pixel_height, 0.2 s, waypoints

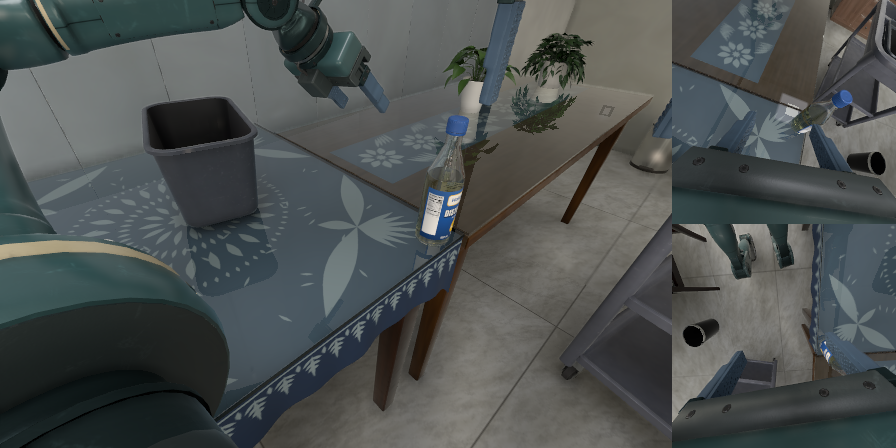R 183 70 255, 0 100 0, -76 0 65, 110. L 39 144 523, 56 69 46, 72 -12 -69, 75. Camera 416, 0 60 80, 100 0 0

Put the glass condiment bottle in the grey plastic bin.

R569100346 L386101276509514496500
